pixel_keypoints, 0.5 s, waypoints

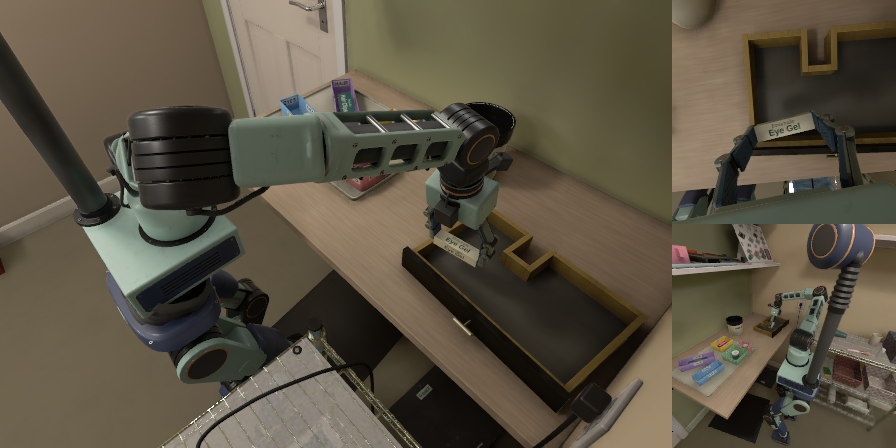R 229 36 783, 22 54 81, 72 47 -51, 91. Base. Camera 712, -7 -68 -73

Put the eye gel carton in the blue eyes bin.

R558375631545419611584454618 B500500500
